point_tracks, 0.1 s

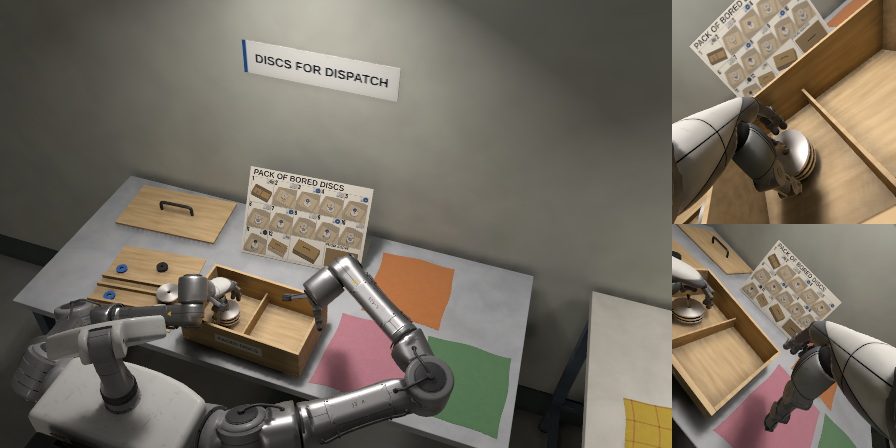R -49 227 1676, -2 73 68, 3 -68 73, 104, tips 9 -10 133, 25 112 135, 6 113 135, -11 113 131. L -331 257 1888, -1 71 70, -40 64 -66, 84, tips 10 -1 134, 26 -101 135, 7 -101 135, -11 -43 71. Base. Camera 1539, 2 -73 -68
0: (316.9, 277.0, 1.595)
1: (315.7, 325.3, 1.631)
2: (318.0, 289.6, 1.722)
3: (0.009, -0.010, 0.133)
4: (0.025, 0.112, 0.135)
5: (0.006, 0.113, 0.135)
6: (-0.011, 0.113, 0.131)
10: (221.4, 281.9, 1.804)
11: (217.3, 320.2, 1.854)
12: (234.7, 295.3, 1.922)
13: (0.010, -0.001, 0.134)
14: (0.026, -0.101, 0.135)
15: (0.007, -0.101, 0.135)
16: (-0.011, -0.043, 0.071)
base: (0.000, 0.000, 0.000)

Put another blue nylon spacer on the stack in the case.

0: (317.0, 277.0, 1.595)
1: (315.8, 325.3, 1.631)
2: (318.1, 289.6, 1.722)
10: (221.1, 279.7, 1.798)
11: (216.9, 318.2, 1.848)
12: (234.5, 293.3, 1.916)
15: (0.006, -0.101, 0.135)
16: (-0.011, -0.043, 0.072)
